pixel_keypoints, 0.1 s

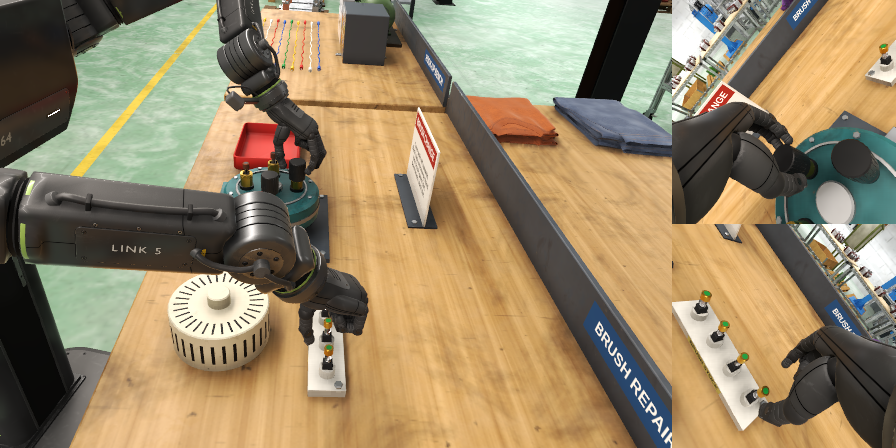R -5 134 625, -7 83 56, 91 -18 38, 30, tips 13 10 105, 12 69 105, 5 37 62, -9 33 56, -18 33 50. L -70 -106 891, -9 82 57, -98 -16 9, 35, tips 13 -15 104, 20 -62 105, 5 -63 105, -9 -35 50, -18 -33 46. Base. Camera 1435, 7 -82 -56

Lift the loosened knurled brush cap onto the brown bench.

R502544500474665499515648501t500500500i500501500m500500500r500500500l500500500 L463316503449401518472419487t500500500i500500500m500500500r500499502l500500500 B500500500
